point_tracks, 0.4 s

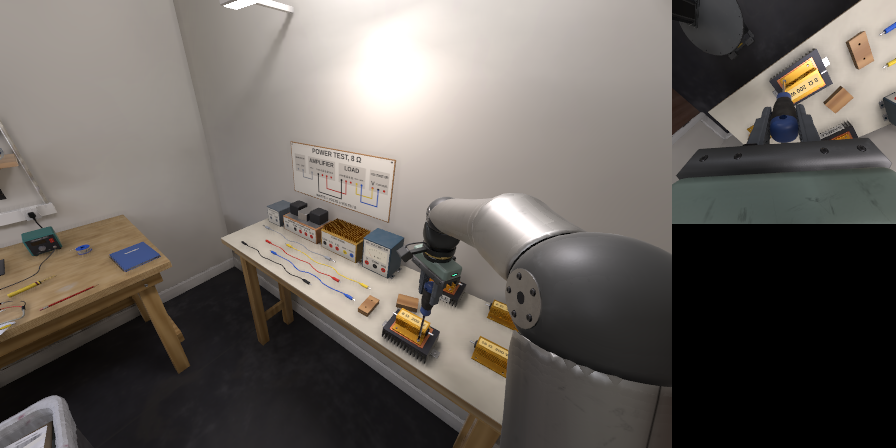R 233 177 633, 2 88 48, -37 -44 82, 31. Base. Camera 684, 0 -88 -47
0: (436.0, 254.5, 0.575)
1: (434.7, 300.5, 0.612)
2: (421.2, 286.9, 0.654)
base: (0.000, 0.000, 0.000)

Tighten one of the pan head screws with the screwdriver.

0: (437.9, 254.9, 0.573)
1: (437.2, 294.9, 0.628)
2: (419.9, 292.2, 0.636)
